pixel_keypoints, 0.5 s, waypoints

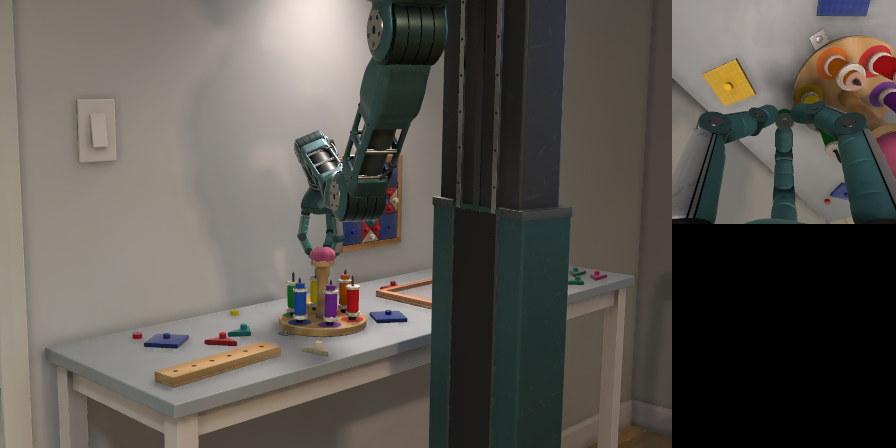R -27 66 1951, -1 99 15, -32 14 -94, 15, tips 0 -15 152, 14 8 152, -13 8 152. Base. Camera 481, 1 -99 -15

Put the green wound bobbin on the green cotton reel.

R459446457462531453456532461t500507497i489494495m511494495 B500500500
